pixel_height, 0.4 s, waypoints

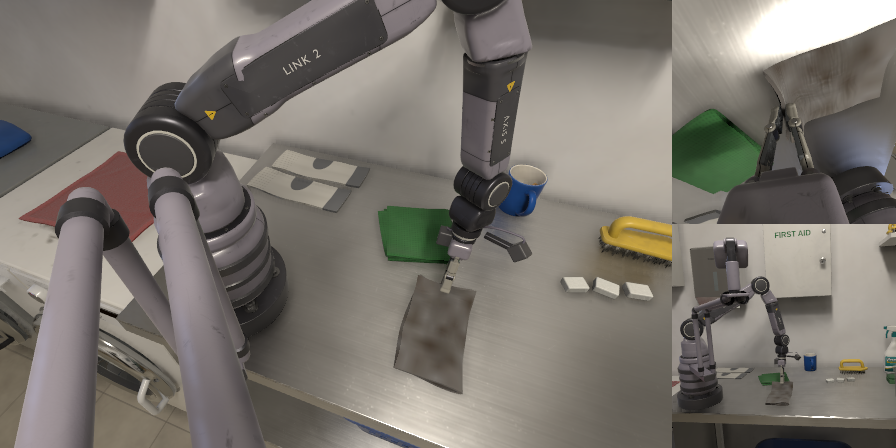R 199 516 367, -7 99 -16, -36 -17 -92, 5. Camera 569, 0 71 70, 100 0 0

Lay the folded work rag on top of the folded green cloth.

R448270083508500497495
